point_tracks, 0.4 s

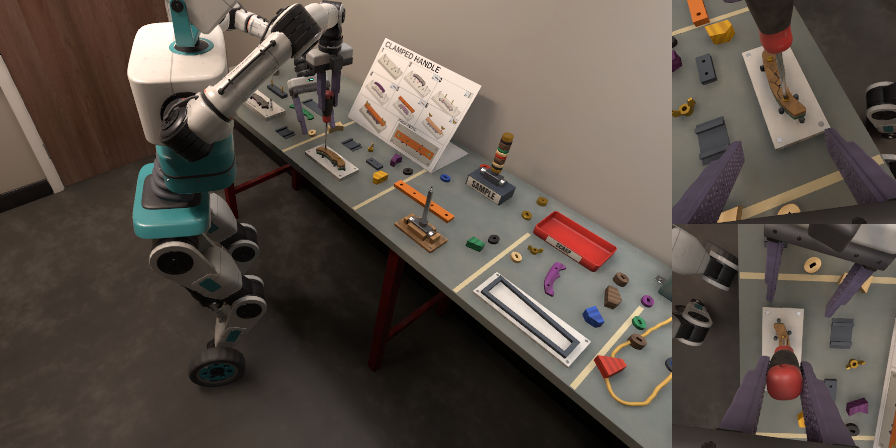R -24 -362 1359, -4 72 69, 83 -35 42, 33. L -58 -320 1502, 22 95 21, -89 28 -35, 90. Base. Camera 889, 5 -72 -70
0: (328.3, 64.0, 1.276)
1: (319.4, 104.6, 1.348)
2: (334.2, 100.4, 1.370)
10: (309.4, 90.1, 1.477)
11: (302.4, 130.2, 1.483)
12: (332.5, 123.3, 1.522)
base: (0.000, 0.000, 0.000)

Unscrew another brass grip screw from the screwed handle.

0: (329.0, 64.5, 1.279)
1: (327.1, 104.4, 1.355)
2: (327.9, 101.1, 1.369)
10: (309.4, 90.0, 1.477)
11: (302.5, 130.1, 1.483)
12: (332.6, 123.3, 1.522)
